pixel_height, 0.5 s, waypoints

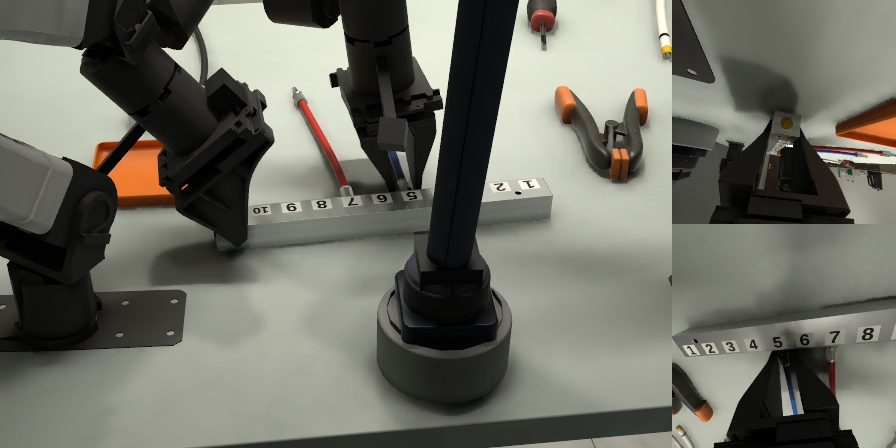R 58 561 851, 13 99 2, -98 13 -18, 18. L -95 561 799, 62 78 10, -16 0 99, 30. Camera 578, 0 58 82, 100 1 0

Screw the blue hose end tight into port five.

R409183019483503605500 L232223017500500500491
